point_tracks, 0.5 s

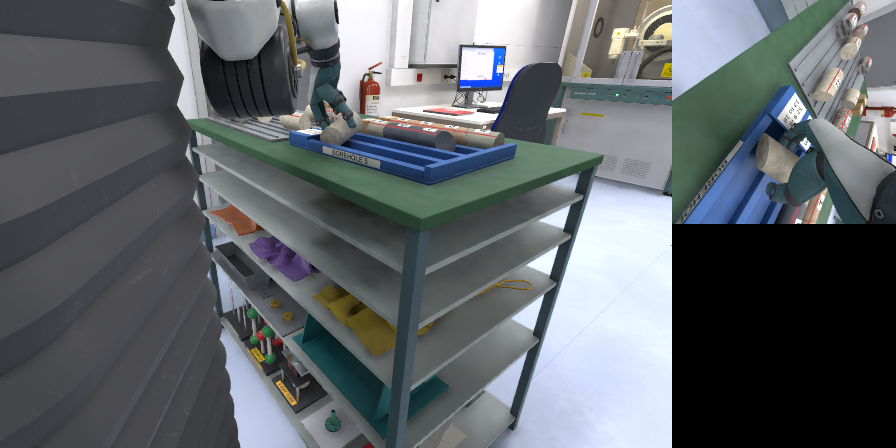R 12 -211 781, 55 78 29, -49 1 87, 57, tips 15 11 124, 24 83 125, 6 83 125, -10 40 66, -21 39 60. Base. Camera 1060, 1 -91 -41
0: (309.3, 75.9, 0.746)
1: (349.9, 121.2, 0.748)
2: (332.1, 130.0, 0.815)
3: (0.015, 0.011, 0.124)
4: (0.024, 0.083, 0.125)
5: (0.006, 0.083, 0.125)
6: (-0.010, 0.040, 0.066)
7: (-0.021, 0.039, 0.060)
base: (0.000, 0.000, 0.000)

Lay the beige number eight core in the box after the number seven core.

0: (309.5, 75.2, 0.745)
1: (348.9, 121.2, 0.751)
2: (333.4, 129.0, 0.809)
3: (0.015, 0.017, 0.124)
4: (0.024, 0.078, 0.125)
5: (0.006, 0.078, 0.125)
6: (-0.010, 0.040, 0.065)
7: (-0.021, 0.039, 0.059)
